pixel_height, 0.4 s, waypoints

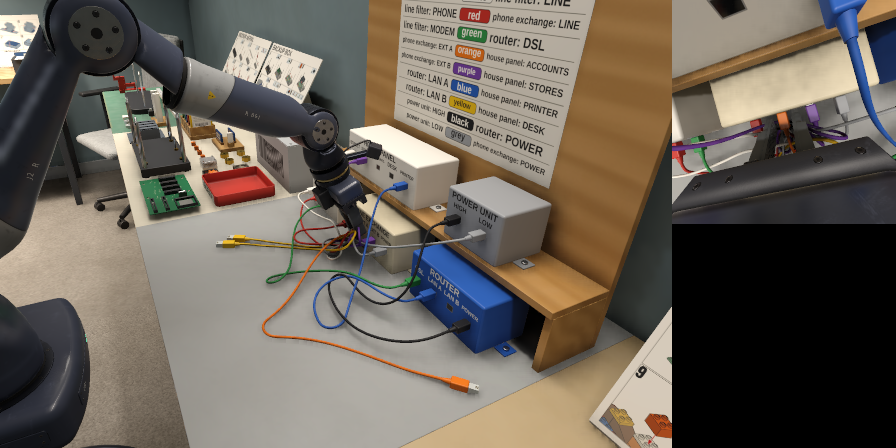R 40 428 784, 35 92 17, 44 -1 -90, 25. Base. Camera 486, 0 48 88, 100 -1 0

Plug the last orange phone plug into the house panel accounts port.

R342195139500501502500
